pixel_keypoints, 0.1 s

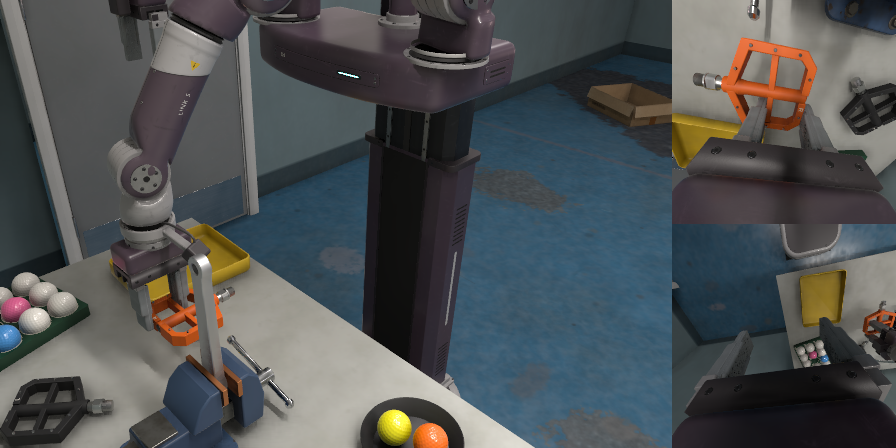R -323 -284 1010, -1 86 51, 70 37 -62, 94. L -247 124 838, -2 86 51, -71 35 -61, 45. Base. Camera 614, 1 -86 -51

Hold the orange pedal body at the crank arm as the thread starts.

R301145500297243500330263500 L308465462304592468339567463 B500500500
